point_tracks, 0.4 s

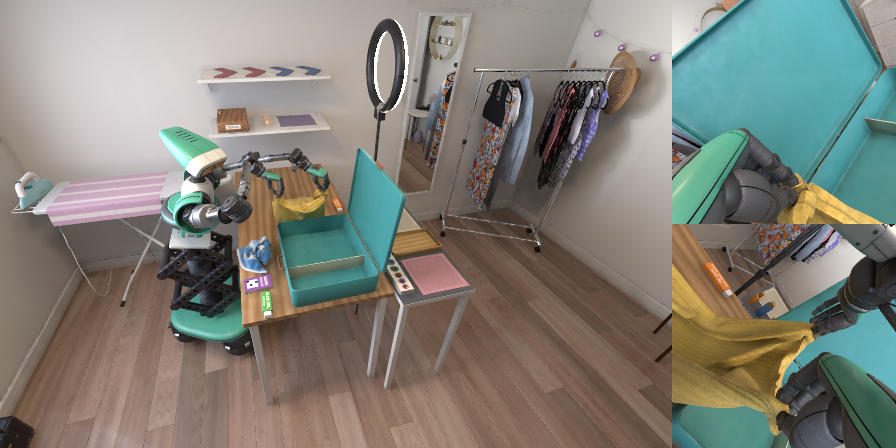R -297 -150 1591, 16 92 35, 92 -27 30, 0, tips 11 44 121, 22 53 125, 2 52 128, -13 47 121, -27 49 109. L -68 -180 1635, 20 82 53, -96 6 28, 0, tips 15 -41 124, 23 -54 127, 2 -50 125, -13 -47 121, -28 -49 109. Base. Camera 1895, 2 -82 -58
0: (271.2, 170.2, 1.549)
1: (274.7, 193.9, 1.588)
2: (278.5, 193.0, 1.594)
3: (0.011, 0.044, 0.121)
4: (0.022, 0.053, 0.125)
5: (0.002, 0.052, 0.128)
6: (-0.013, 0.047, 0.121)
7: (-0.027, 0.049, 0.109)
10: (316.7, 167.6, 1.572)
11: (320.2, 188.8, 1.638)
12: (323.9, 188.5, 1.633)
13: (0.015, -0.041, 0.124)
14: (0.023, -0.054, 0.127)
15: (0.002, -0.050, 0.125)
16: (-0.013, -0.047, 0.121)
17: (-0.028, -0.049, 0.109)
base: (0.000, 0.000, 0.000)

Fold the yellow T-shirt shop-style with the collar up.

0: (269.9, 167.0, 1.594)
1: (273.2, 189.7, 1.640)
2: (276.8, 188.7, 1.647)
3: (0.020, 0.074, 0.104)
4: (0.019, 0.034, 0.115)
5: (0.006, 0.035, 0.118)
10: (314.7, 163.3, 1.624)
11: (317.3, 184.0, 1.692)
12: (320.9, 183.6, 1.688)
13: (0.020, -0.081, 0.102)
14: (0.018, -0.027, 0.114)
15: (0.005, -0.039, 0.119)
16: (-0.013, -0.047, 0.122)
17: (-0.028, -0.050, 0.109)
